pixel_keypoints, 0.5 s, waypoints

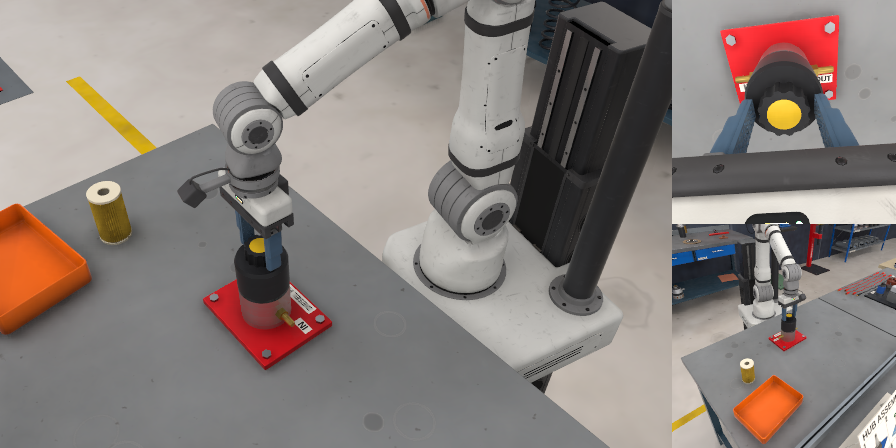R -109 34 976, -1 73 69, -62 -54 56, 56. Base. Camera 846, 0 -73 -69

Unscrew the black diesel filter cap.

R418439500435551506413519494
